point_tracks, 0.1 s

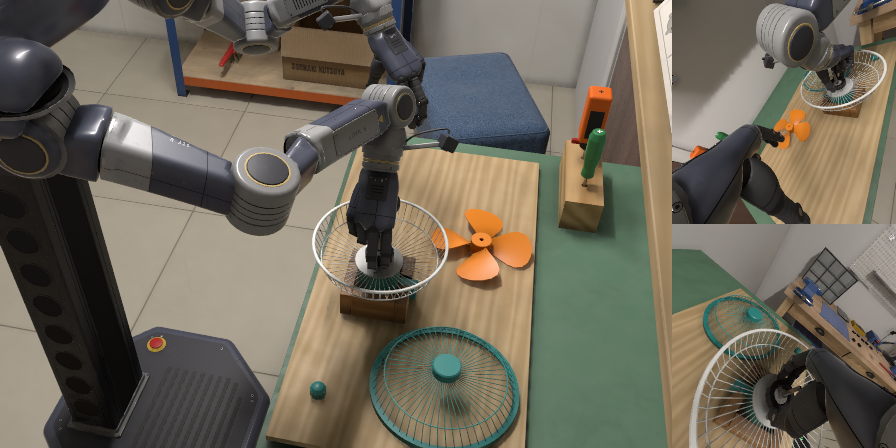R 75 42 1296, 0 73 68, -19 67 -72, 40, tips 16 20 124, 24 74 125, 6 76 125, -10 43 56, -22 42 51. L 102 -214 1431, -1 73 68, -66 -52 54, 96, tips 15 12 123, 24 -106 124, 7 -106 125, -10 -40 66, -21 -39 60. Base. Camera 1052, 0 -72 -69
0: (383.5, 193.8, 1.214)
1: (383.0, 236.3, 1.317)
2: (377.6, 261.4, 1.275)
3: (0.016, 0.020, 0.124)
4: (0.024, 0.074, 0.125)
5: (0.006, 0.076, 0.125)
6: (-0.010, 0.043, 0.056)
7: (-0.022, 0.042, 0.051)
10: (394.9, 47.7, 1.349)
11: (369.3, 92.2, 1.462)
12: (414.0, 119.8, 1.400)
13: (0.015, 0.012, 0.123)
14: (0.024, -0.106, 0.124)
15: (0.007, -0.106, 0.125)
16: (-0.010, -0.040, 0.066)
17: (-0.021, -0.039, 0.060)
base: (0.000, 0.000, 0.000)

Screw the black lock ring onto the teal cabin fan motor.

0: (382.7, 194.4, 1.214)
1: (382.7, 235.7, 1.319)
2: (375.9, 262.3, 1.274)
3: (0.016, 0.018, 0.124)
4: (0.024, 0.077, 0.125)
5: (0.006, 0.079, 0.125)
7: (-0.021, 0.041, 0.051)
10: (394.7, 47.8, 1.348)
11: (369.1, 92.3, 1.462)
12: (413.8, 119.9, 1.399)
13: (0.015, 0.013, 0.123)
14: (0.024, -0.106, 0.125)
15: (0.006, -0.106, 0.126)
